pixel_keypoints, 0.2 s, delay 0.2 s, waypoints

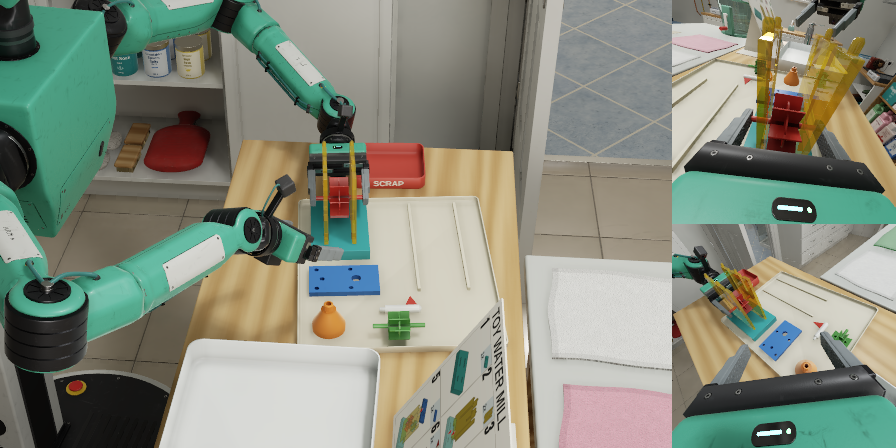R -43 26 1862, 55 7 83, 75 39 -53, 104. L 6 -50 2137, 3 80 -60, -100 2 -1, 89. Base. Camera 2187, -1 -79 -61

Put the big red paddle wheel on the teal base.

R430515500447502500501545500 L500389500469461500534459500 B501499500
